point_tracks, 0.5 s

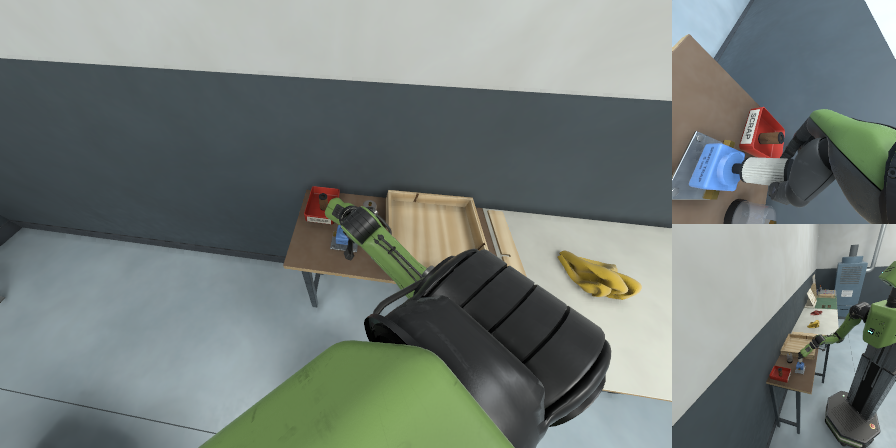R 31 -25 723, 35 3 94, -83 -45 32, 16, tips 15 23 124, 15 65 125, 7 44 63, -10 43 56. Head -34 54. Camera 1582, 0 -58 -81
0: (330.9, 212.6, 0.610)
1: (349.3, 217.8, 0.717)
2: (339.7, 212.8, 0.728)
3: (0.015, 0.023, 0.124)
4: (0.015, 0.065, 0.125)
5: (0.007, 0.044, 0.063)
6: (-0.010, 0.043, 0.056)
head: (-0.601, 0.950)

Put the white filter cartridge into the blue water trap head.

0: (331.3, 215.9, 0.621)
1: (347.2, 219.3, 0.730)
2: (341.7, 216.5, 0.737)
3: (0.016, 0.038, 0.121)
4: (0.017, 0.052, 0.121)
